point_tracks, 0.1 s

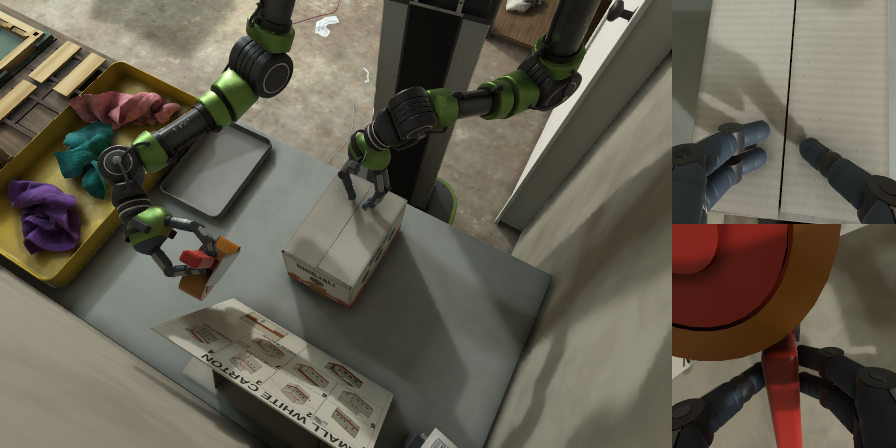R -239 63 843, 88 46 -13, 47 -87 12, 15, tips 0 -17 145, 12 15 146, -12 15 146. L 54 -57 1018, -12 77 62, -84 -41 35, 23, tips 0 21 145, 12 -19 147, -12 -20 146. Base. Camera 1062, -1 -44 -90
0: (147.4, 227.2, 0.858)
1: (197.5, 266.6, 0.841)
2: (207.5, 249.4, 0.845)
3: (0.000, -0.017, 0.145)
4: (0.012, 0.015, 0.146)
5: (-0.012, 0.015, 0.146)
10: (368.6, 148.5, 0.943)
11: (351.2, 192.7, 1.026)
12: (368.4, 200.6, 1.010)
13: (0.000, 0.021, 0.145)
14: (0.012, -0.019, 0.147)
15: (-0.012, -0.020, 0.146)
base: (0.000, 0.000, 0.000)

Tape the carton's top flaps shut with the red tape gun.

0: (167.5, 242.6, 0.827)
1: (219.3, 280.7, 0.800)
2: (225.2, 270.2, 0.801)
3: (0.000, 0.014, 0.127)
4: (0.012, -0.008, 0.135)
5: (-0.012, -0.011, 0.133)
10: (367.9, 151.3, 0.950)
11: (349.0, 194.2, 1.034)
12: (370.7, 203.9, 1.015)
13: (0.000, 0.033, 0.148)
14: (0.012, -0.019, 0.146)
15: (-0.012, -0.019, 0.147)
